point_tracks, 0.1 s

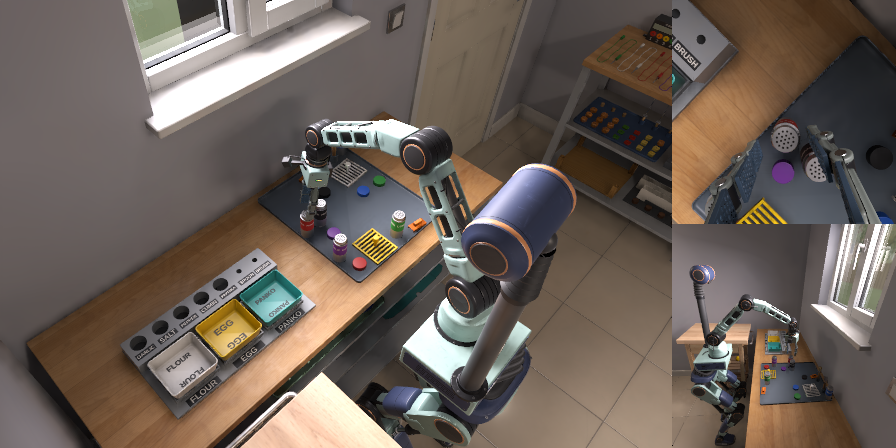R -88 -56 1664, -17 67 72, -27 -74 62, 60. Base. Camera 1364, 4 -65 -76
0: (311.9, 176.1, 1.578)
1: (309.6, 214.1, 1.640)
2: (303.4, 195.5, 1.689)
base: (0.000, 0.000, 0.000)

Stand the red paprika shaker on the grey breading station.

0: (311.9, 181.4, 1.594)
1: (309.5, 218.8, 1.656)
2: (303.4, 200.3, 1.705)
